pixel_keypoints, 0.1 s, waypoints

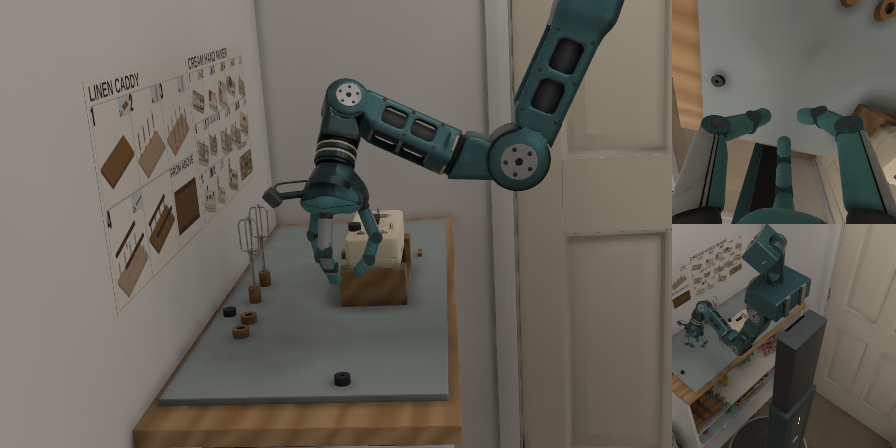R 7 66 1298, 8 96 26, 34 -27 90, 37, tips 0 -27 152, 23 13 152, -23 13 152. Base. Camera 527, -8 -96 -25

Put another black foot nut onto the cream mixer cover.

R494504458505635454497614462t500501500i500500500m500500500 B500500500
